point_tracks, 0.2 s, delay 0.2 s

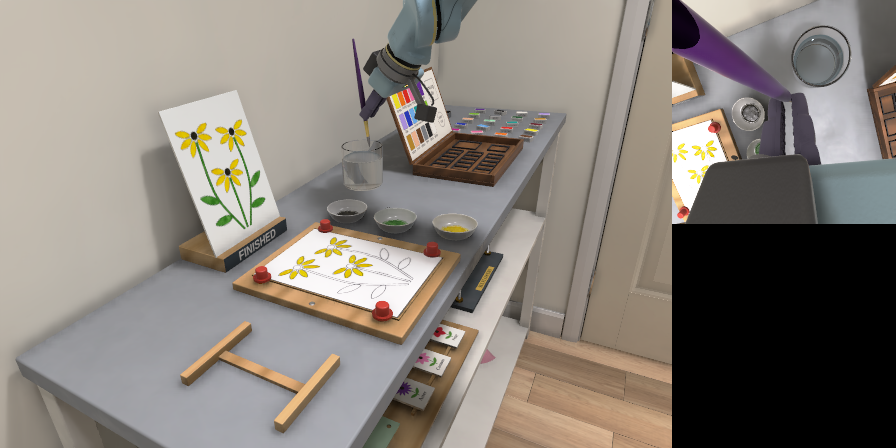R 56 -194 832, -42 56 71, 61 -40 68, 7. Camera 355, -5 -90 -44
0: (403.6, 53.5, 0.746)
1: (363.0, 112.1, 0.823)
2: (372.0, 108.3, 0.841)

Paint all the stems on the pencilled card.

0: (385.0, 76.8, 0.709)
1: (370.2, 153.4, 0.767)
2: (376.1, 149.5, 0.781)
